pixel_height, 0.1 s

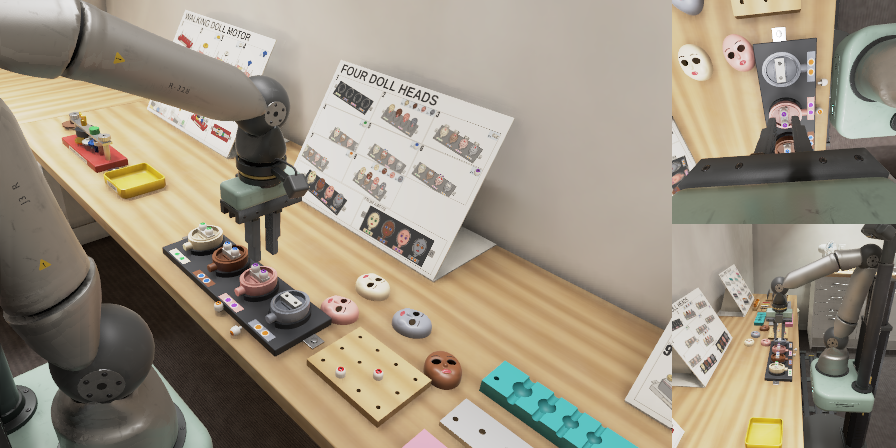R -86 461 684, 0 100 0, -74 0 -68, 21. Base. Camera 558, 3 52 86, 100 -5 0

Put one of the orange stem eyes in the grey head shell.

R257244097500500500500 B500488500
